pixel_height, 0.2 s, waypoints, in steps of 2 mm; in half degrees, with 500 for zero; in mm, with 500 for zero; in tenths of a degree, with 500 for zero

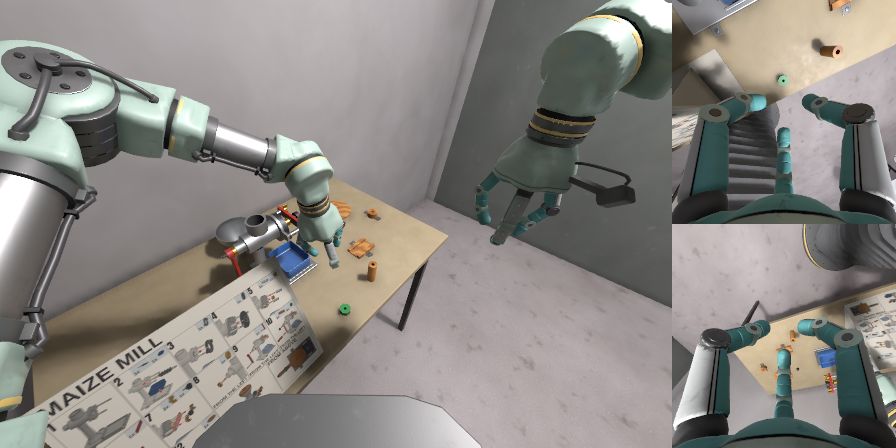R 271 271 310, -1 100 0, -100 -1 8, 38, tips 0 -27 146, 24 13 147, -24 14 146. L -20 432 407, 14 98 14, 61 -19 77, 47, tips 0 32 146, 27 -16 147, -27 -16 147. Base. Camera 1468, 0 65 76, 100 0 0

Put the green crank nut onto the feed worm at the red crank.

R499226599500500500499t500500500i500500500m500500500 L333267489498523508501t500500500i500500500m500500500 B500500500
